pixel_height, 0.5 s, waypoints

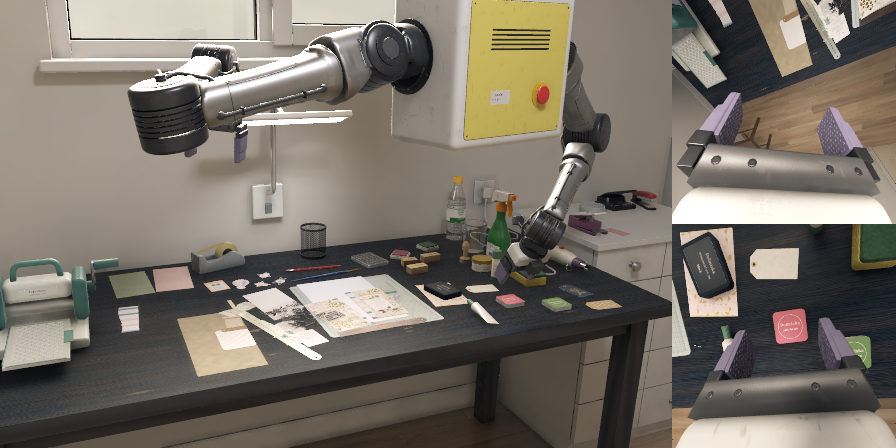R 462 583 1554, -21 83 51, 93 0 38, 78. L -240 228 1286, -5 100 8, 97 7 -22, 94. Base. Camera 670, 0 28 96, 100 -1 0

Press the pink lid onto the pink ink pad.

R520277079500501500500 L214151442 B500500500
